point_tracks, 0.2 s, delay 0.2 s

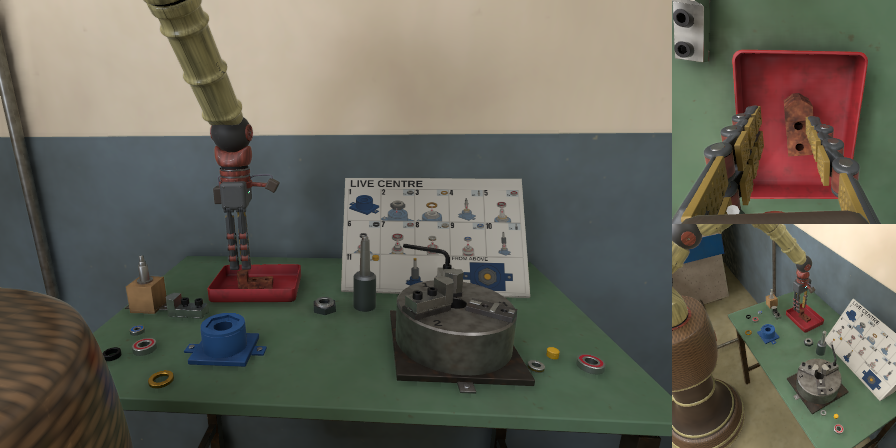R -215 74 919, 1 96 29, -5 -29 96, 43. Base. Camera 1168, -1 -96 -28
0: (236.9, 204.5, 0.884)
1: (238.8, 260.5, 0.889)
2: (243.5, 250.4, 0.949)
base: (0.000, 0.000, 0.000)

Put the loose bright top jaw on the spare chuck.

0: (197.2, 208.2, 0.819)
1: (197.0, 268.6, 0.823)
2: (208.6, 257.5, 0.883)
